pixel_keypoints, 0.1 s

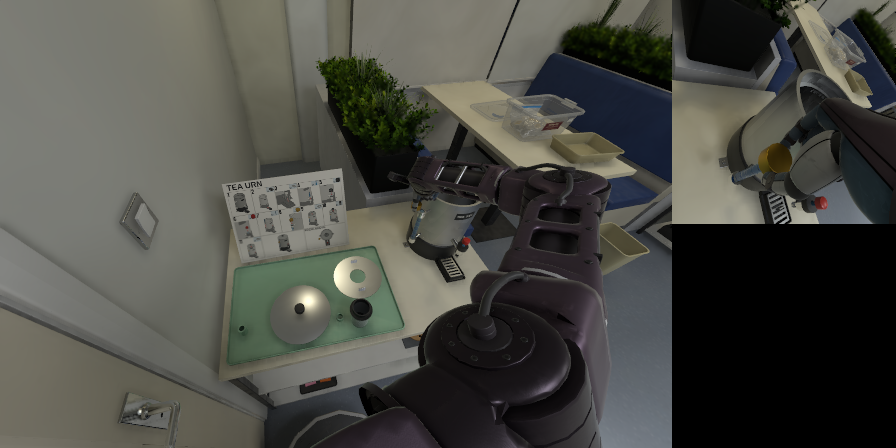R 248 -60 770, -1 68 73, 57 -60 56, 15, tips 12 19 104, 12 57 105, 5 37 52, -9 35 47, -18 35 43. Base. Head -37 48. Camera 810, 0 -67 -74

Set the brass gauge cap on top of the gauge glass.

R599416502586468507589463496t500510498i502489497m500500500r500501500l500500500 E501500
